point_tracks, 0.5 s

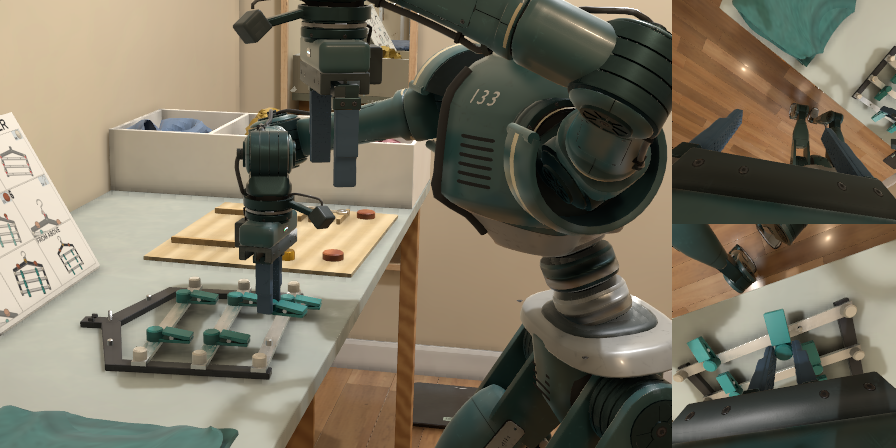R -93 107 1540, -2 97 26, -27 24 -93, 23. L -4 -61 1087, -2 97 25, -20 -25 95, 110. Base. Camera 556, 2 -97 -25
0: (268.0, 216.6, 1.509)
1: (273.0, 295.4, 1.560)
2: (262.7, 305.0, 1.520)
10: (332.9, 37.1, 1.058)
11: (318.5, 148.7, 1.149)
12: (344.8, 174.1, 1.026)
base: (0.000, 0.000, 0.000)

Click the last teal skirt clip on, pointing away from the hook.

0: (269.2, 228.2, 1.483)
1: (270.8, 309.3, 1.529)
2: (266.8, 317.2, 1.497)
10: (333.2, 37.1, 1.058)
11: (318.7, 148.5, 1.149)
12: (345.0, 174.1, 1.026)
